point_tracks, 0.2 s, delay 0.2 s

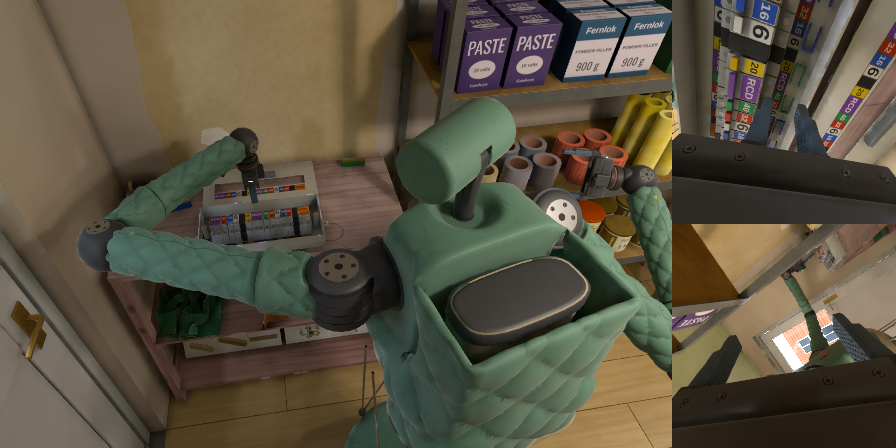R 633 -144 1350, -99 -12 7, -8 92 39, 110. L -265 -90 1553, 3 71 71, -23 -68 70, 27. Base. Camera 1139, -2 -71 -71
0: (604.6, 176.3, 1.341)
1: (566.7, 149.0, 1.325)
2: (554.5, 193.4, 1.376)
10: (247.1, 165.5, 1.468)
11: (252.2, 190.4, 1.569)
12: (253.8, 199.7, 1.537)
base: (0.000, 0.000, 0.000)

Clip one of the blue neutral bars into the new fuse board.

0: (604.5, 176.2, 1.341)
1: (566.6, 148.9, 1.325)
2: (554.5, 193.3, 1.376)
10: (206.2, 161.1, 1.489)
11: (213.2, 185.7, 1.590)
12: (215.0, 194.8, 1.558)
